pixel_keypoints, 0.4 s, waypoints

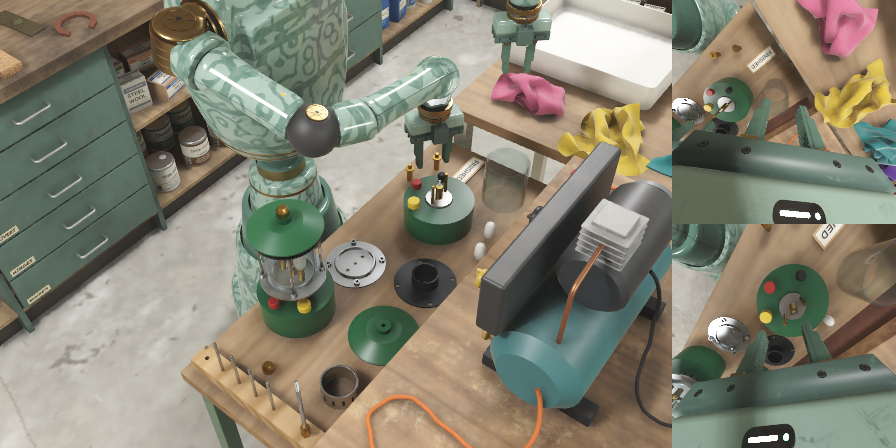R 204 -138 1525, 6 68 73, 97 -22 12, 47. L 386 -338 1546, 7 69 72, 100 -6 -4, 36. Base. Camera 1209, -6 -69 -72

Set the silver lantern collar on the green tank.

R576400461557472463593461463 L684189500691262500665265500 B500500500
